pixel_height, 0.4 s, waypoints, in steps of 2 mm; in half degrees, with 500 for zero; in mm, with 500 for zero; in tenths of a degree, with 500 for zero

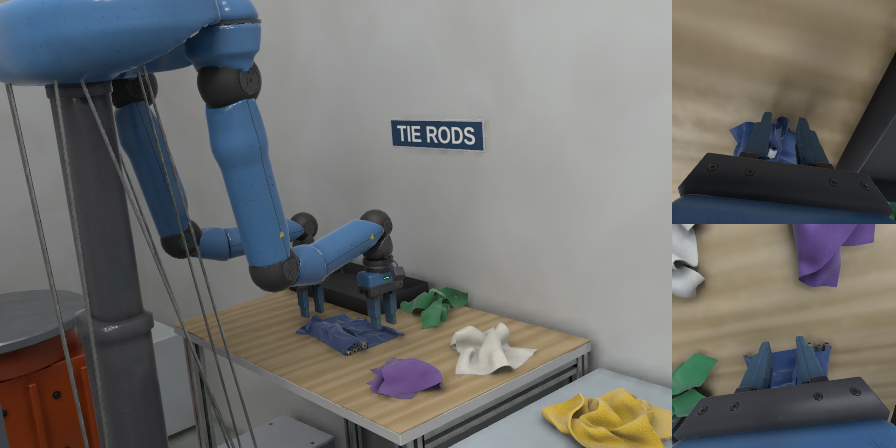R 52 611 1698, 0 100 0, -80 0 -60, 34. L -123 651 1940, 0 100 0, 80 0 60, 35. Base. Camera 1544, -2 22 98, 100 9 0

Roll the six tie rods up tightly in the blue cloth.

R382320466 L312316438500500500500 B500500500
